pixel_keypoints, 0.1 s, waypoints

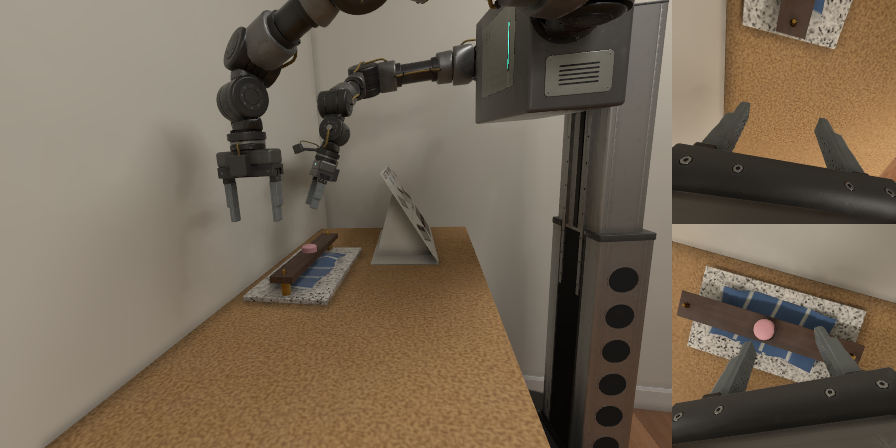R -69 -61 984, -32 94 11, -24 -19 95, 70. L -152 -17 656, 7 98 21, 96 -1 -27, 78. Base. Camera 339, -8 -97 -21

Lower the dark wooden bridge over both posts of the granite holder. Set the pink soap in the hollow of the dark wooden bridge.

done
